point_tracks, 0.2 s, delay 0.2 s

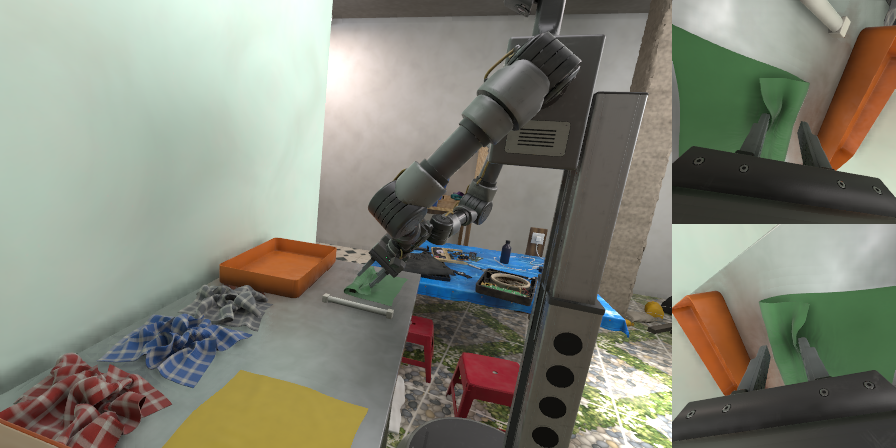R 138 153 1273, -64 69 35, 70 70 -10, 41. L 99 174 1155, -63 69 35, -71 -70 10, 41. Base. Camera 452, 8 -97 -21
0: (397.7, 243.6, 1.231)
1: (367.8, 260.2, 1.276)
2: (380.2, 272.5, 1.269)
10: (391.7, 252.6, 1.113)
11: (359.1, 270.5, 1.158)
12: (372.7, 284.1, 1.152)
base: (0.000, 0.000, 0.000)

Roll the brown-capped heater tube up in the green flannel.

0: (390.0, 235.5, 1.235)
1: (366.0, 259.1, 1.278)
2: (380.9, 268.3, 1.267)
10: (382.6, 243.8, 1.116)
11: (356.5, 269.6, 1.159)
12: (372.7, 279.7, 1.148)
